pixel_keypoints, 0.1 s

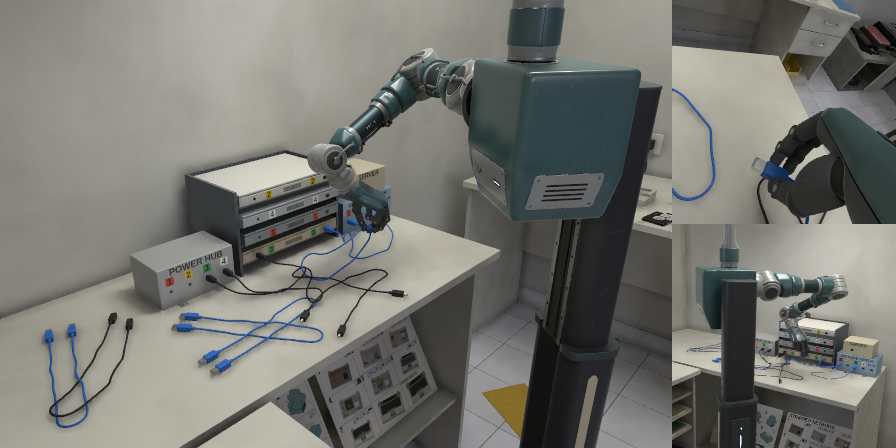R 82 5 1340, 0 84 55, 100 -3 6, 9, tips 15 35 124, 24 59 125, 5 60 125, -10 43 56, -22 42 51. Base. Camera 639, -1 -92 -38

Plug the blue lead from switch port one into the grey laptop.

R533433518525496515533494518t501516494i498492497m500492496r499500500l501499501 B500500500
